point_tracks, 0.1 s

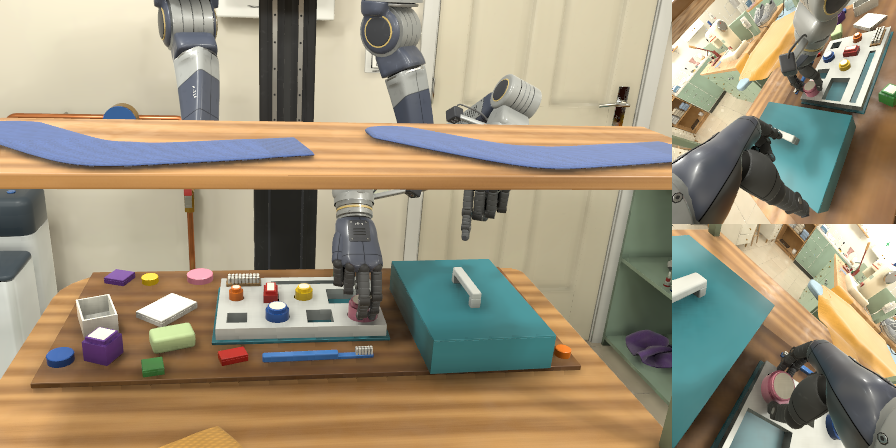R 44 128 1034, -5 93 35, 12 36 -93, 42, tips 15 17 124, 24 74 125, 6 74 125, -10 43 56, -22 42 51. L 244 0 1123, -4 93 36, 48 -30 83, 67, tips 15 10 124, 15 -100 125, 6 -43 74, -10 -40 66, -21 -39 59. Base. Camera 541, 4 -93 -35
0: (367.8, 233.5, 0.992)
1: (359.6, 293.6, 1.063)
2: (365.5, 311.7, 1.005)
3: (0.015, 0.017, 0.124)
4: (0.024, 0.074, 0.125)
5: (0.006, 0.074, 0.125)
6: (-0.010, 0.043, 0.056)
7: (-0.022, 0.042, 0.051)
10: (482.4, 156.7, 1.080)
11: (481.3, 215.9, 1.159)
12: (466.6, 230.6, 1.087)
13: (0.015, 0.010, 0.124)
14: (0.015, -0.100, 0.125)
15: (0.006, -0.043, 0.074)
16: (-0.010, -0.040, 0.066)
17: (-0.021, -0.039, 0.059)
base: (0.000, 0.000, 0.000)

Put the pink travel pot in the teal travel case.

0: (367.5, 237.5, 0.994)
1: (359.3, 297.0, 1.066)
2: (365.3, 315.6, 1.007)
3: (0.015, 0.016, 0.124)
4: (0.024, 0.075, 0.125)
5: (0.006, 0.076, 0.125)
6: (-0.011, 0.043, 0.056)
10: (482.2, 156.7, 1.080)
11: (479.9, 217.1, 1.152)
12: (467.9, 229.2, 1.094)
13: (0.015, -0.002, 0.124)
14: (0.015, -0.091, 0.125)
15: (0.006, -0.044, 0.075)
16: (-0.010, -0.040, 0.065)
17: (-0.022, -0.039, 0.060)
